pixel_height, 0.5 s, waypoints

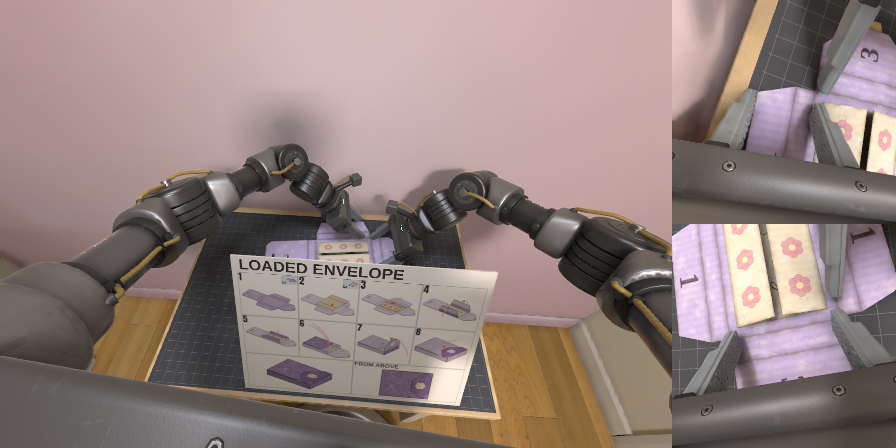R 106 655 409, -63 78 -3, -4 0 100, 86. L 63 655 491, 60 80 0, 5 -4 -100, 53. Base. Camera 672, 0 80 61, 100 0 0

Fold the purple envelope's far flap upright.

R376253007499500498501 L358223033499501499499 B500500501
